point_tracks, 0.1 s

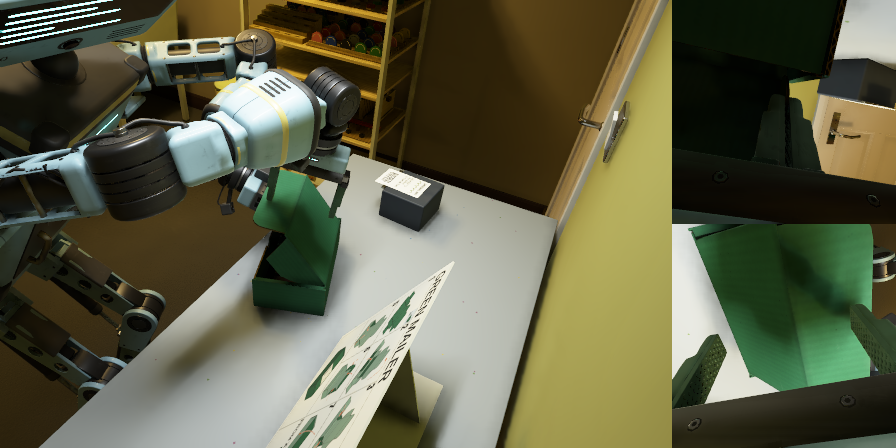R -61 -41 872, -25 74 62, -96 -27 -6, 104. L -76 -39 1025, 88 44 18, 14 -60 78, 2. Base. Camera 705, 7 -79 -62
0: (316.5, 144.1, 0.798)
1: (334.4, 209.9, 0.876)
2: (267.9, 190.9, 0.869)
10: (247.3, 178.2, 1.003)
11: (300.0, 201.4, 1.034)
12: (298.0, 207.3, 1.017)
base: (0.000, 0.000, 0.000)

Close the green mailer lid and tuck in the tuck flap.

0: (320.5, 164.2, 0.818)
1: (329.4, 227.5, 0.898)
2: (266.4, 202.5, 0.884)
10: (247.2, 178.4, 1.003)
11: (299.9, 201.7, 1.033)
12: (298.1, 207.1, 1.017)
